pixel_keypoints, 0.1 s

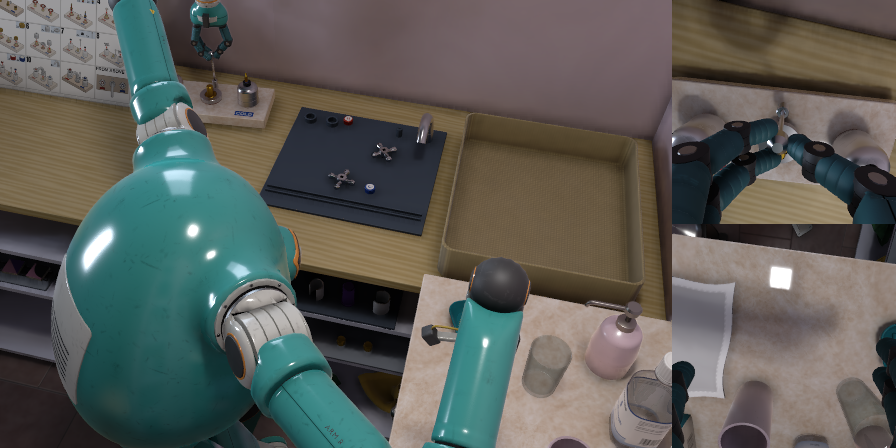R 196 236 1062, -2 68 73, 7 -73 68, 126, tips 0 -75 146, 12 74 147, -12 74 147. L -312 -433 1838, -5 65 76, 99 10 -2, 4, tips 0 10 145, 12 -12 146, -12 -9 146. Base. Camera 1187, 1 -68 -73

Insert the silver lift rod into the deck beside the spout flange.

R646670500t500500500i500500500m500500500 L373185502380246502374246502t500490496i500509496m500506497 B500500500
